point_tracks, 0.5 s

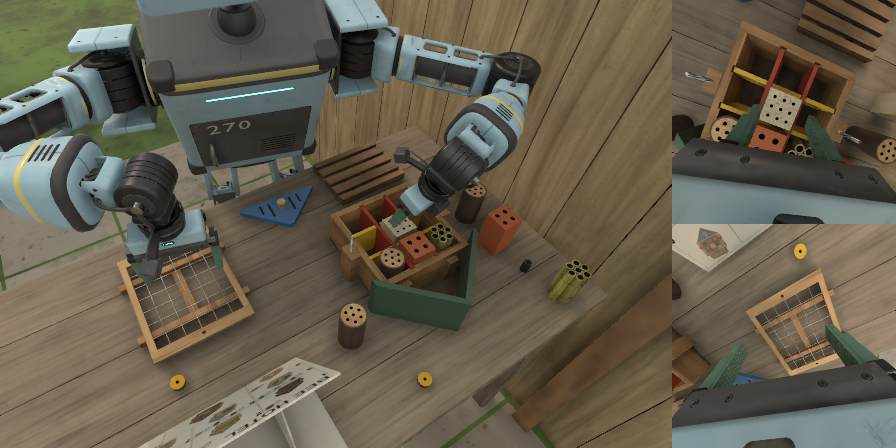R -266 79 768, -3 63 78, -96 21 -20, 110. L 150 -23 927, -26 37 89, 76 -49 43, 63. Base. Camera 1651, 2 -63 -77
0: (163.7, 225.2, 0.675)
1: (220.3, 259.9, 0.781)
2: (143.8, 276.9, 0.755)
10: (432.1, 186.3, 0.820)
11: (419.5, 202.6, 0.945)
12: (392.3, 221.4, 0.909)
base: (0.000, 0.000, 0.000)

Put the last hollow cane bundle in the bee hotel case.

0: (163.6, 225.1, 0.675)
1: (220.2, 259.8, 0.782)
2: (143.7, 276.8, 0.755)
10: (462.4, 186.0, 0.817)
11: (438.5, 204.9, 0.940)
12: (424.5, 232.5, 0.891)
